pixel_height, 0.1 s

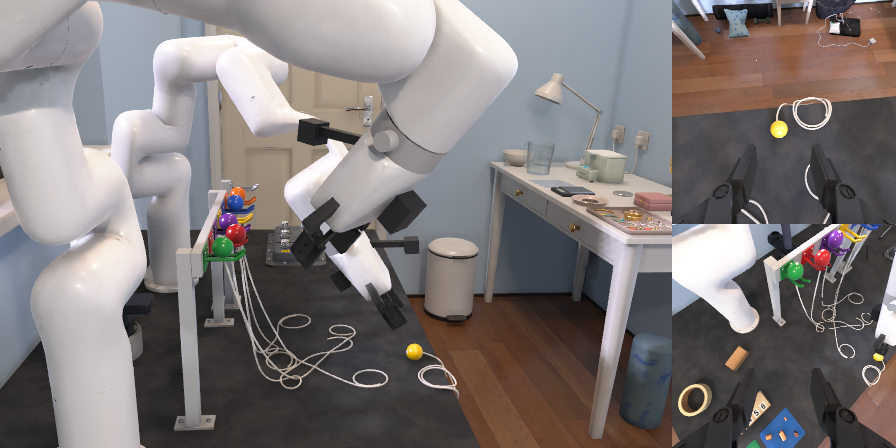R -6 209 620, -49 79 37, 61 0 79, 56. L 111 441 936, 58 81 -1, -2 0 -100, 56. Camera 547, 1 29 96, 100 -2 0

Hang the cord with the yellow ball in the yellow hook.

R326239338 L393316088500493499500
